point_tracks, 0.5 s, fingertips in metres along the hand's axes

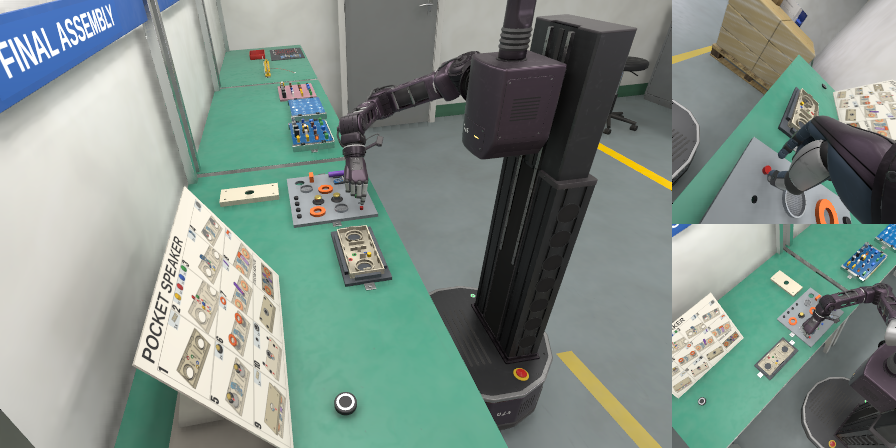R 72 -73 1150, 5 83 56, 6 56 -83, 10, tips 13 24 104, 13 55 106, 5 37 62, -8 34 56, -18 33 50. Base. Camera 624, -5 -83 -56
0: (360.0, 158.4, 1.082)
1: (359.9, 194.6, 1.162)
2: (361.1, 199.9, 1.137)
3 thumb: (0.013, 0.024, 0.104)
4 index: (0.013, 0.055, 0.106)
5 middle: (0.005, 0.037, 0.062)
6 ring: (-0.008, 0.034, 0.056)
7 little: (-0.018, 0.033, 0.050)
base: (0.000, 0.000, 0.000)

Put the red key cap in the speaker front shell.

0: (360.1, 164.6, 1.092)
1: (359.9, 200.1, 1.172)
2: (361.1, 205.4, 1.147)
3 thumb: (0.013, 0.023, 0.105)
6 ring: (-0.008, 0.033, 0.055)
7 little: (-0.018, 0.033, 0.049)
